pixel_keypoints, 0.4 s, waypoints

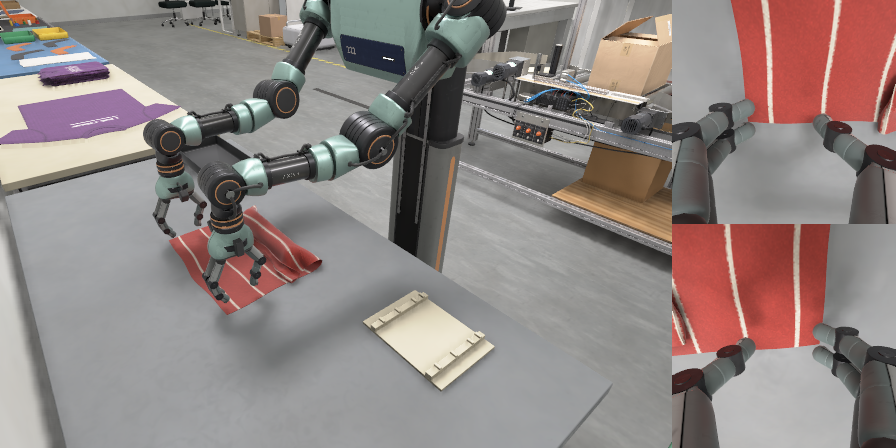R -387 3 1078, 0 85 53, -79 33 -52, 52, tips 0 -35 146, 12 34 147, -12 34 147. L -203 129 878, 0 85 53, 79 -33 52, 53, tips 0 35 146, 12 -34 147, -12 -34 146. Base. Camera 620, -1 -84 -54

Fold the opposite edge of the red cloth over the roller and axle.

R342451513366504514335520510t500500500i500500500m500501500 L396534518420593518386615515t500500500i500499499m500500500 B500500500
